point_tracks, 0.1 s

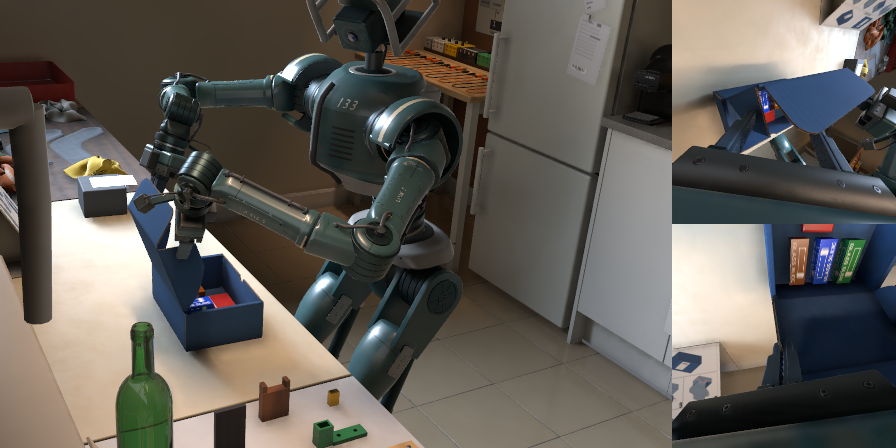R -379 -34 1685, -33 94 6, 63 27 -73, 2. L -279 15 1514, -28 45 85, -6 -89 45, 76. Base. Camera 1602, 6 -92 -38
0: (167.3, 150.7, 1.678)
1: (146.2, 205.2, 1.693)
2: (151.1, 207.9, 1.677)
10: (191.3, 200.2, 1.412)
11: (182.8, 207.9, 1.536)
12: (181.6, 255.1, 1.492)
base: (0.000, 0.000, 0.000)

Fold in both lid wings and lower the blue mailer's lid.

0: (167.6, 150.5, 1.678)
1: (146.6, 205.2, 1.692)
2: (151.1, 207.6, 1.677)
10: (186.9, 211.6, 1.392)
11: (180.5, 194.5, 1.516)
12: (181.7, 257.2, 1.494)
